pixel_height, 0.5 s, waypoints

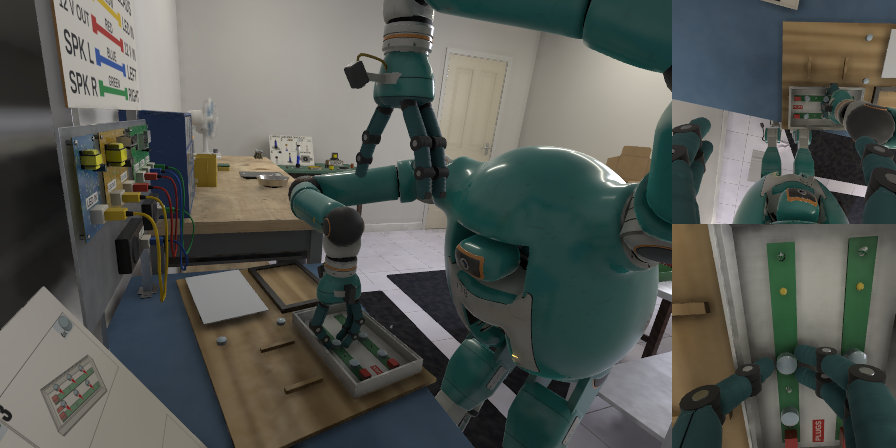R 27 413 606, 0 100 0, 86 -1 51, 18, tips 0 -18 146, 12 17 147, -12 18 147. L 80 64 466, 0 100 0, -48 0 88, 126, tips 0 75 145, 12 -74 147, -12 -74 147. Base. Camera 445, 2 28 96, 100 -7 0

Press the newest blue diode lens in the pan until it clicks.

R341330047500500500501t500499500i500500500m500500500
